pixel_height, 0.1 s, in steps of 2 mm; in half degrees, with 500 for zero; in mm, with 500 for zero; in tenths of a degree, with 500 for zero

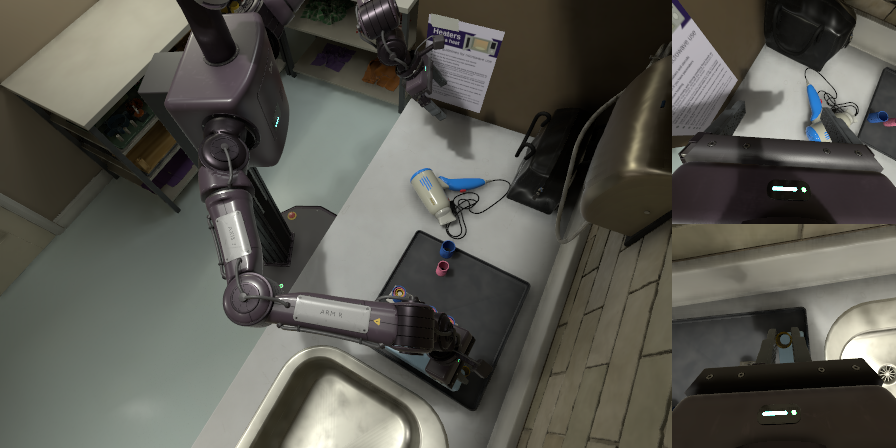R 174 889 69, 42 87 -28, -55 0 -83, 20. L 189 756 736, 64 77 -9, -15 0 -99, 110. Base. Camera 1907, -11 89 45, 99 12 0

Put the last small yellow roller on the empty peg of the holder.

R450350508501500500496 L440097576 B500500500
